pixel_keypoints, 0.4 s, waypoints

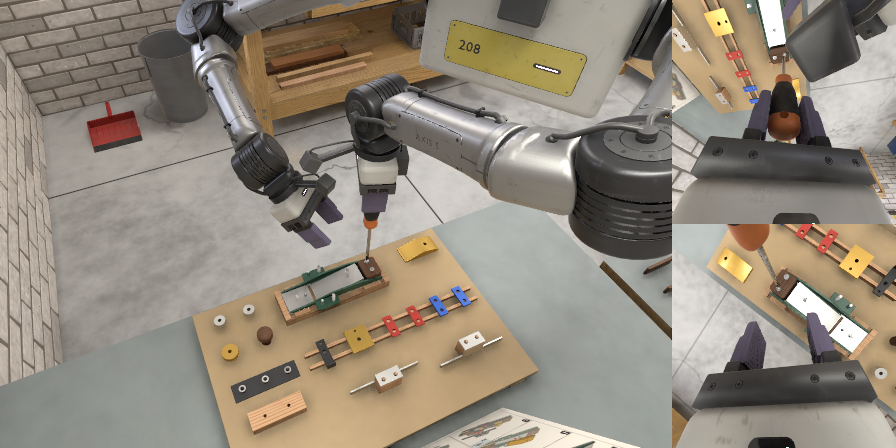R -18 8 872, 63 66 42, -35 72 -60, 52. L 60 -46 775, 0 65 76, -5 -76 65, 32. Base. Camera 808, 0 -65 -76

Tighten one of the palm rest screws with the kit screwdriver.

R445438500496484500482527500 L540368496531452480541459514 B500500500
